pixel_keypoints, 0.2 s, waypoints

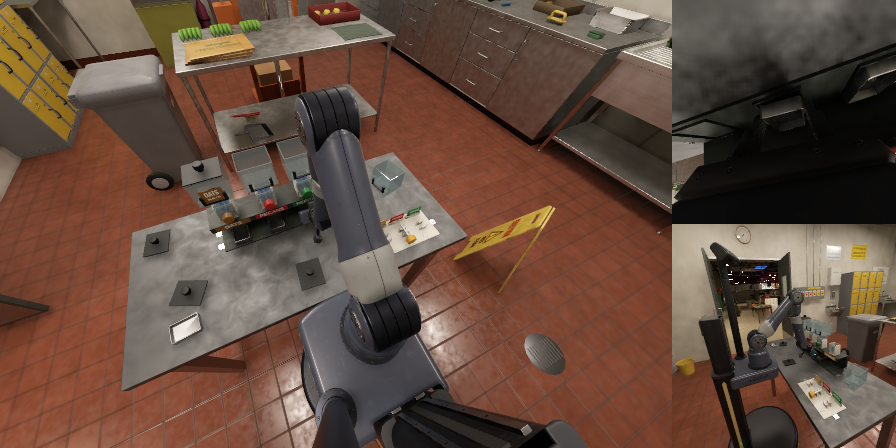R -104 -47 891, -32 -12 94, -91 30 -28, 58. Base. Head -24 56. Camera 751, 0 -56 -83

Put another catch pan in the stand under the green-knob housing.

R480485501481478499466485504 E500500
